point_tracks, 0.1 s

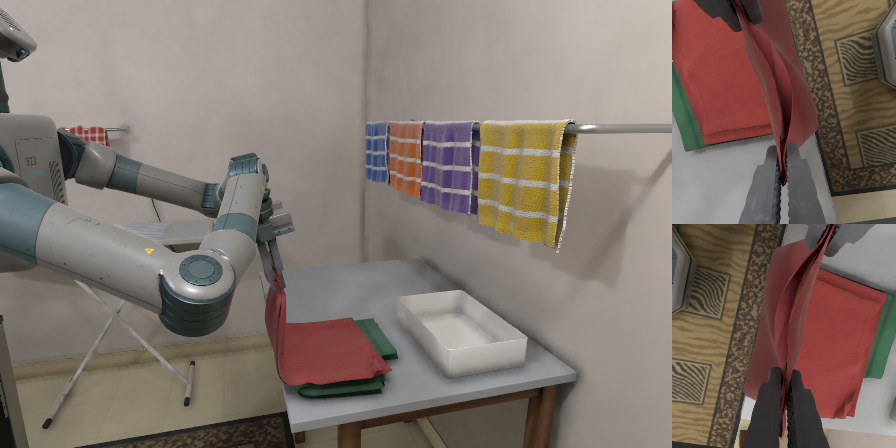R -135 139 952, 20 93 31, 92 -29 28, 7. L -169 107 1085, 21 94 27, -97 23 -7, 7. Base. Camera 1392, 0 -97 -24
0: (263.8, 235.2, 0.915)
1: (271.2, 284.7, 0.948)
2: (282.4, 280.9, 0.956)
10: (259.6, 220.7, 1.053)
11: (266.2, 264.7, 1.084)
12: (276.3, 262.2, 1.086)
base: (0.000, 0.000, 0.000)

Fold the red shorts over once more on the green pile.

0: (263.5, 234.9, 0.915)
1: (271.4, 284.3, 0.948)
2: (281.5, 280.8, 0.955)
10: (259.2, 220.5, 1.053)
11: (266.5, 264.4, 1.084)
12: (275.4, 262.2, 1.086)
base: (0.004, 0.000, 0.000)
